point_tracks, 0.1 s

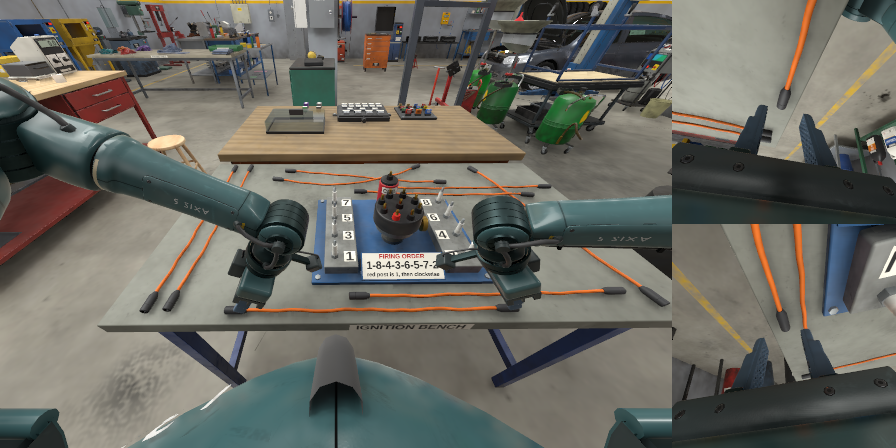R 330 131 434, 50 63 59, -1 -68 73, 40. L -176 137 432, -50 64 58, 1 68 -73, 40. Base. Head 0 43. Camera 464, 0 -73 -68
0: (501.5, 257.4, 0.363)
1: (514.8, 305.5, 0.412)
2: (496.9, 277.4, 0.456)
10: (263.6, 260.5, 0.362)
11: (239.0, 308.9, 0.410)
12: (248.0, 280.5, 0.454)
base: (0.000, 0.000, 0.000)
head: (0.001, 0.750)

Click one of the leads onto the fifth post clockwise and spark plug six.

0: (501.2, 261.1, 0.369)
1: (513.1, 306.0, 0.421)
2: (497.8, 281.8, 0.460)
10: (261.9, 264.0, 0.368)
11: (238.5, 309.5, 0.419)
12: (246.5, 284.5, 0.458)
head: (-0.001, 0.750)
